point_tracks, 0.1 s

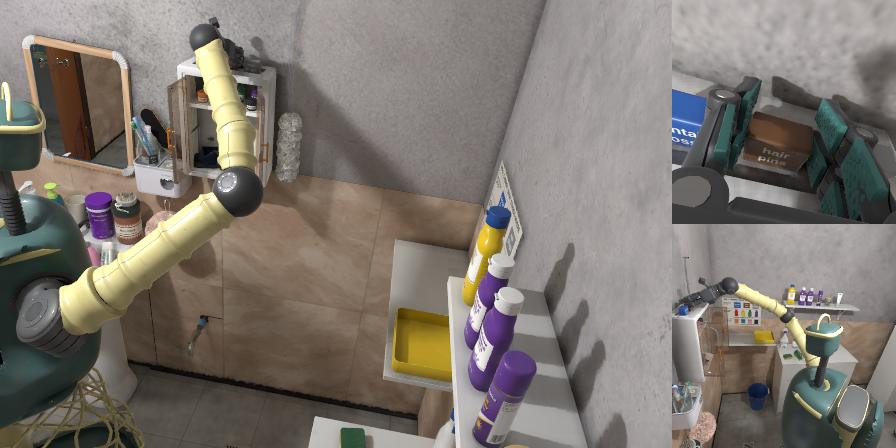R -329 -522 1641, 8 -14 99, 98 17 -6, 49. Base. Camera 2110, 11 -83 -55
0: (217.5, 47.6, 1.522)
1: (218.4, 53.4, 1.643)
2: (240.0, 56.7, 1.639)
base: (0.000, 0.000, 0.000)

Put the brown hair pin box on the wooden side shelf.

0: (217.6, 46.7, 1.521)
1: (219.5, 52.6, 1.641)
2: (239.2, 55.7, 1.637)
